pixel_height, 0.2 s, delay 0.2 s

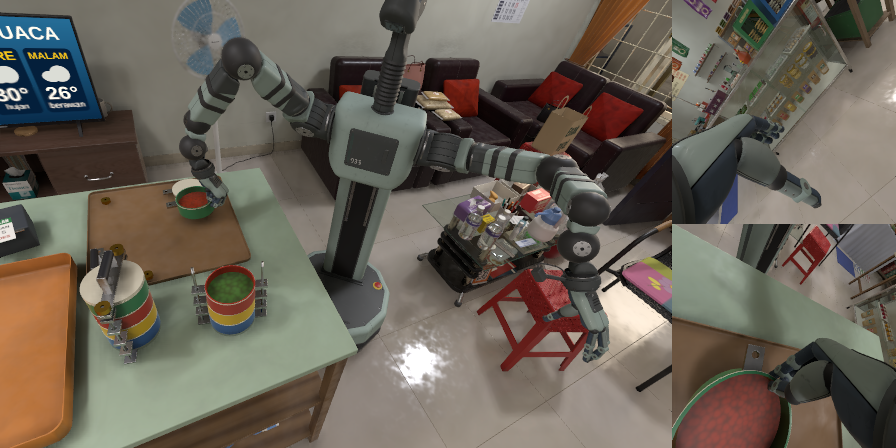R -284 737 846, -33 94 7, 93 33 -17, 0, tips 12 31 104, 19 40 105, 3 41 105, -8 34 51. L 582 583 367, 2 100 -5, -44 5 90, 81, tips 13 10 103, 18 -89 104, 3 -89 105, -11 -90 102. Base. Camera 810, 10 67 73, 99 -15 0

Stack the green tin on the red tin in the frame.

R217205124500504501500t503524489i497489495m501490494r500500498 L567336227500500500500 B500500500
